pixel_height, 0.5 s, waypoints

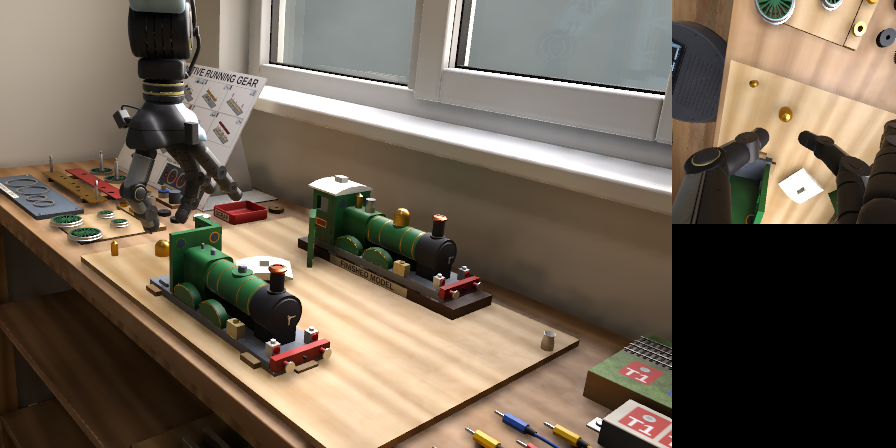R -244 313 979, 1 100 2, 56 -2 83, 39, tips 0 -32 176, 30 125 157, 0 30 178, -30 125 157. Camera 397, 2 30 95, 100 -7 0

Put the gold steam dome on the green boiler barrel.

R161221065500496500501t500500500i500500500m500499500r500499500
